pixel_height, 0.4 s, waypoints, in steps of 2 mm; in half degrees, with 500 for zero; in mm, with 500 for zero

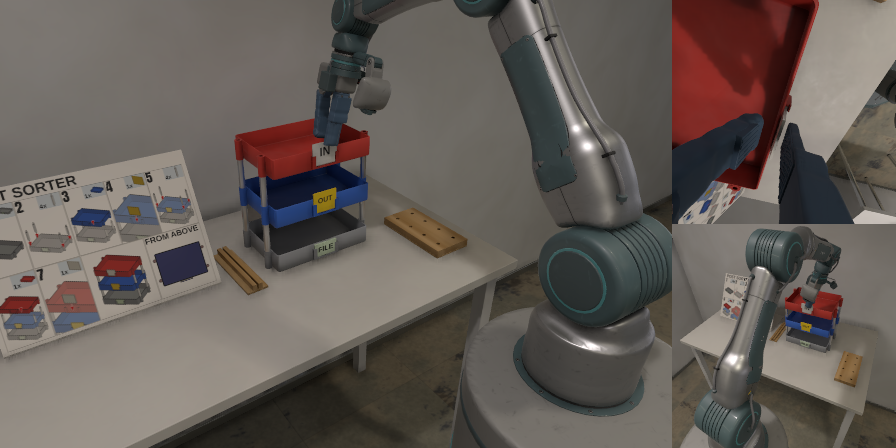R -12 391 1047, -20 97 -15, 56 -1 -83, 24. Camera 1465, 0 49 87, 100 0 0

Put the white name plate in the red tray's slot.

R336115566520500515538
